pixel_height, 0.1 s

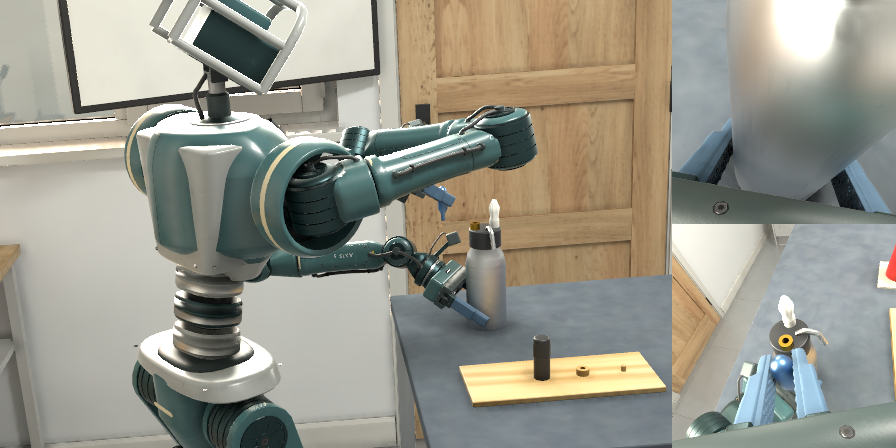R 163 553 1854, 74 58 34, 43 -1 -90, 16. L 245 795 1883, 78 49 -39, -45 0 -89, 74. Base. Camera 822, -2 30 95, 100 6 0

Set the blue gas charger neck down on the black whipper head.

R451196268500500500494 L488310027500500500490 B500500500
